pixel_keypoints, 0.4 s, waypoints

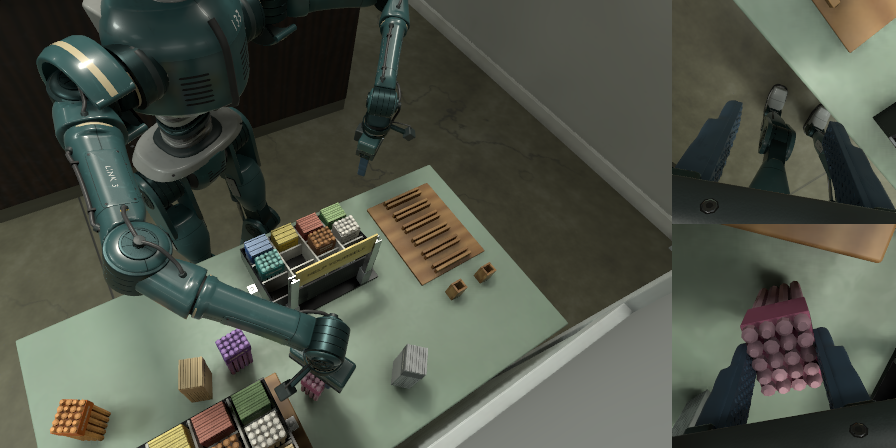R -34 292 806, -10 54 83, -83 -51 23, 42. L 83 -166 1121, -11 53 84, -39 75 -53, 60. Base. Camera 957, 10 -54 -83

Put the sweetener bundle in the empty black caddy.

R484661373492708389467680390 L538359500 B500500500
